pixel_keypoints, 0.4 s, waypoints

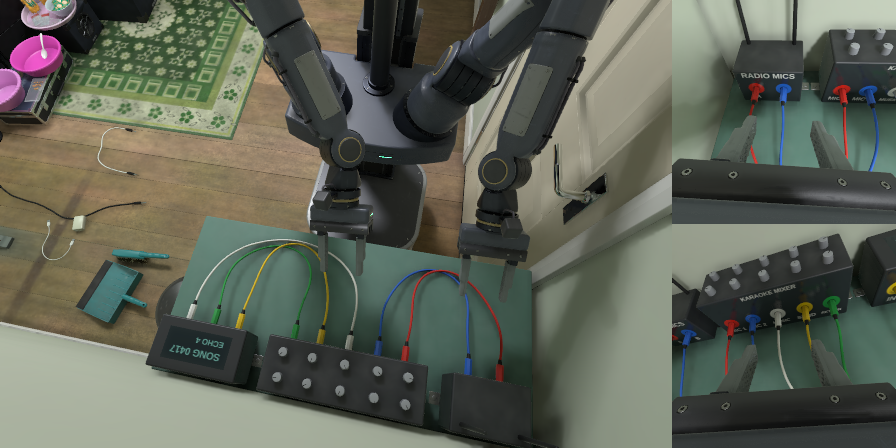R 11 82 728, 0 97 24, -95 -7 29, 60. L 272 125 698, -7 97 25, -97 -12 20, 60. Base. Camera 859, -4 -40 -92

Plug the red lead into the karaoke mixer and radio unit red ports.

R494448500511544499473537496 L652485495618574495663584495 B501500500
